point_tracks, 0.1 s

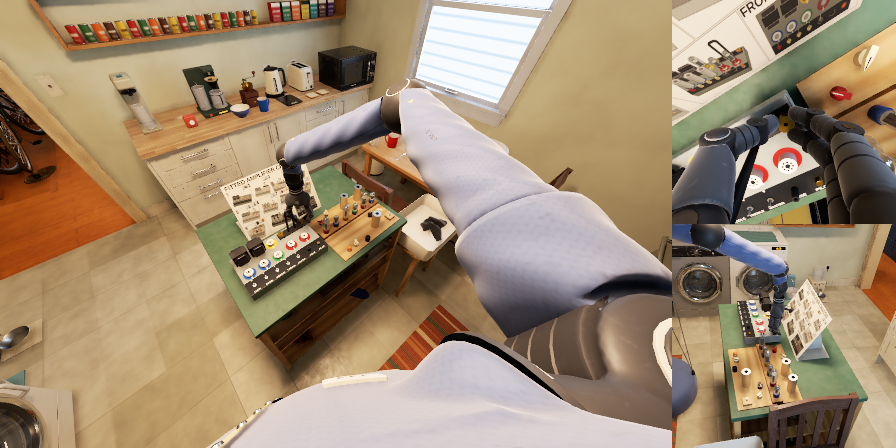R -168 -22 1078, 0 65 76, 99 -8 7, 11, tips 0 -18 176, 15 15 178, -15 15 178. Base. Head -17 49. Camera 1737, 1 -65 -76
0: (297.0, 200.3, 0.987)
1: (296.9, 218.7, 1.077)
2: (303.3, 218.2, 1.079)
3: (0.000, -0.018, 0.176)
4: (0.015, 0.015, 0.178)
5: (-0.015, 0.015, 0.178)
base: (0.000, 0.000, 0.000)
head: (-0.294, 0.847)

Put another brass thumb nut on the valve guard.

0: (297.0, 201.1, 0.991)
1: (298.0, 219.2, 1.081)
2: (302.2, 218.9, 1.082)
3: (0.000, -0.004, 0.170)
4: (0.015, 0.003, 0.173)
5: (-0.015, 0.005, 0.173)
